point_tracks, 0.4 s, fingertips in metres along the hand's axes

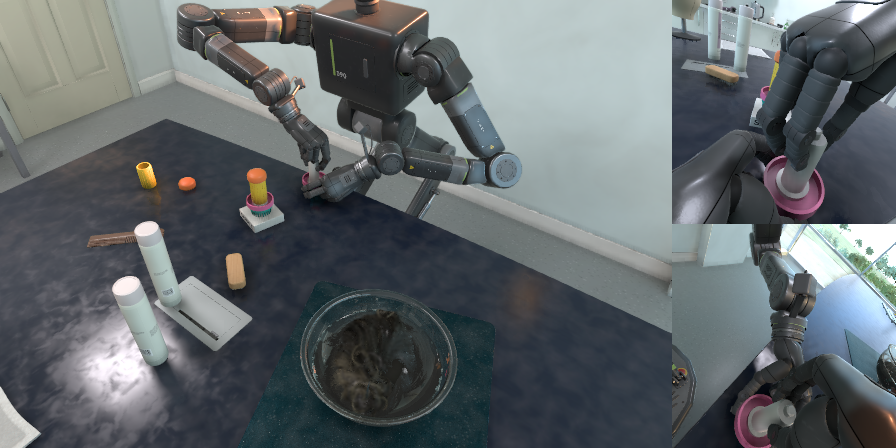R -59 -161 1217, -1 76 66, 89 31 -34, 20, tips 14 29 124, 24 63 125, 7 64 125, -10 40 60, -21 39 55. L -58 -104 1262, -62 14 77, 64 -48 61, 50, tips 15 -12 125, 24 -79 125, 7 -76 124, -10 -43 56, -22 -42 51. Base. Camera 765, 1 -76 -65
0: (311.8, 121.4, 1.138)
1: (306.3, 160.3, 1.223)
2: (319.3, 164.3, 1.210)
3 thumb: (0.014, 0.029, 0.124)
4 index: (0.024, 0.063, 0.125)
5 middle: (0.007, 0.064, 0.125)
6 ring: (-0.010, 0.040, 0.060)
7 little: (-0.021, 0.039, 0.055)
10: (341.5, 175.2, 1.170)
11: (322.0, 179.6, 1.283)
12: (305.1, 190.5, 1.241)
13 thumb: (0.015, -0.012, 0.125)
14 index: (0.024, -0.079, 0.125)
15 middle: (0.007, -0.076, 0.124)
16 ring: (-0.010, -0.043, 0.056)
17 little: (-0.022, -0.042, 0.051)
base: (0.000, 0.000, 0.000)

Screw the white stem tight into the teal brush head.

0: (312.2, 121.8, 1.139)
1: (310.9, 160.2, 1.226)
2: (315.4, 164.8, 1.210)
3 thumb: (0.018, 0.048, 0.119)
4 index: (0.022, 0.054, 0.122)
5 middle: (0.006, 0.054, 0.122)
6 ring: (-0.010, 0.040, 0.058)
7 little: (-0.021, 0.040, 0.052)
10: (341.7, 175.1, 1.170)
11: (320.5, 180.7, 1.279)
12: (307.1, 189.3, 1.245)
13 thumb: (0.016, -0.023, 0.124)
14 index: (0.023, -0.071, 0.125)
15 middle: (0.007, -0.071, 0.123)
